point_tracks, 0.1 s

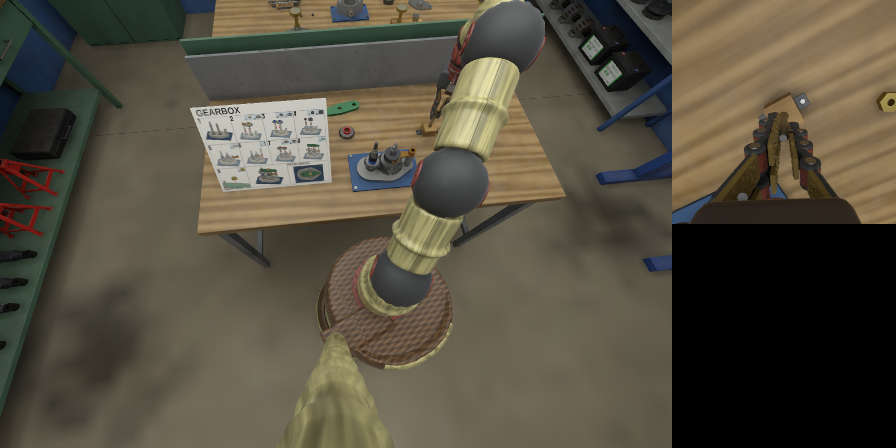R 391 -433 952, 1 35 94, 94 32 -12, 9. Camera 842, 0 -36 -93
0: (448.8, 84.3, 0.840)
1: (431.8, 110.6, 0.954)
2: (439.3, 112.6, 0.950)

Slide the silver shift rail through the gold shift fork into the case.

0: (453.8, 74.1, 0.802)
1: (436.7, 103.0, 0.915)
2: (442.0, 104.4, 0.913)
